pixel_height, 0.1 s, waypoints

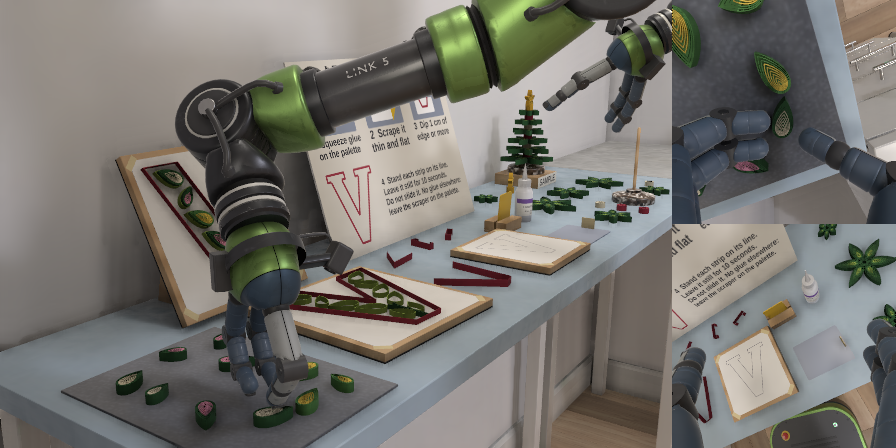R 385 125 1198, -47 78 42, 83 24 50, 126, tips 0 -75 146, 12 74 147, -12 74 147. L -60 305 602, 3 100 -7, 41 -8 -91, 21, tips 0 19 130, 12 -18 131, -12 -18 131. Base. Camera 330, 0 24 97, 100 1 0

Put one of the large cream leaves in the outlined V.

R586110205499500500500 L268413010500499500499t500500500i500500500m500500500 B500500500
